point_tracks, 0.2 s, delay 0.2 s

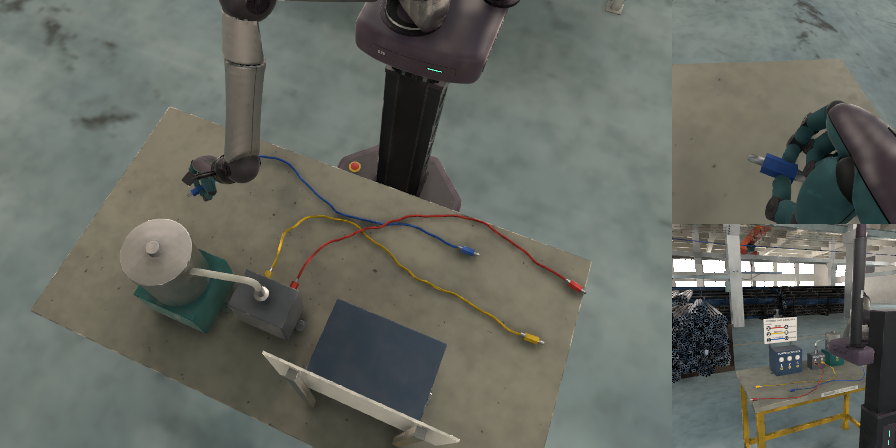R -333 -79 1283, -30 60 74, -54 -75 39, 4, tips 17 33 106, 19 59 106, 7 46 62, -10 43 56, -22 42 51. Base. Camera 1209, -3 -41 -91
0: (205.1, 156.7, 1.195)
1: (201.4, 194.4, 1.279)
2: (197.1, 187.3, 1.288)
3: (0.017, 0.033, 0.106)
4: (0.019, 0.059, 0.106)
5: (0.007, 0.046, 0.062)
6: (-0.010, 0.043, 0.056)
7: (-0.022, 0.042, 0.051)
base: (0.000, 0.000, 0.000)

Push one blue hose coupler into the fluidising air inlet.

0: (219.2, 188.8, 1.184)
1: (221.2, 227.4, 1.265)
2: (214.5, 223.7, 1.269)
3: (0.019, 0.044, 0.100)
4: (0.020, 0.049, 0.101)
